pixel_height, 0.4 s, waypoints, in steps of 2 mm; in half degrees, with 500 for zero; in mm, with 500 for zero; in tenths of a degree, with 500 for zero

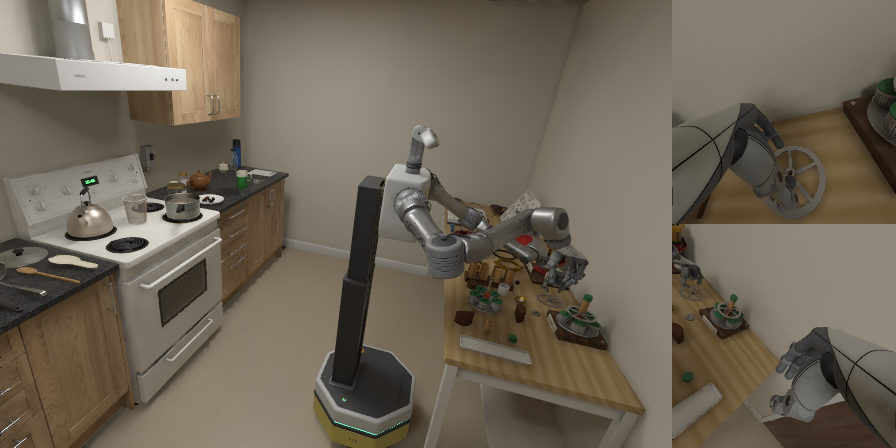R 769 529 994, 0 100 0, 100 0 2, 33, tips 15 26 134, 25 75 135, 7 75 135, -11 43 71. L 1163 873 1518, -1 96 -30, -100 0 1, 27, tips 14 -18 124, 17 -76 123, 7 -47 80, -11 -43 71. Base. Camera 1772, 3 37 93, 100 -9 0

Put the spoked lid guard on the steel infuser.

R559279621500500500499t500500500i500500500m500500500r500500500 L552292445500500500493t501494498i500503499m499500500r500499500 B500500500
